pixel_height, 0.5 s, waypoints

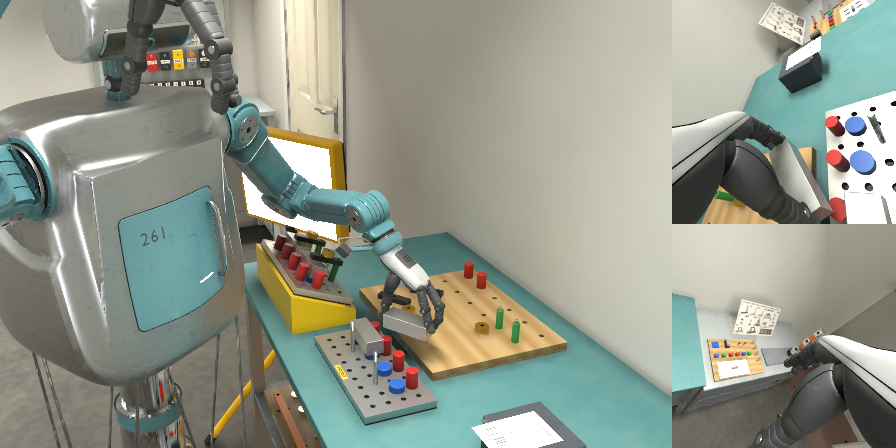R -141 106 597, 0 100 0, 84 0 -54, 96, tips 15 -12 123, 21 106 124, 4 106 125. L 131 660 1167, 0 100 1, -82 0 57, 92, tips 14 6 124, 24 -102 126, 7 -99 125. Base. Camera 767, -1 37 93, 100 2 0

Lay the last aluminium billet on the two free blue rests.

R175088661500500500500 L389343096499566501485t502456500i499520504m500520499 B500500500
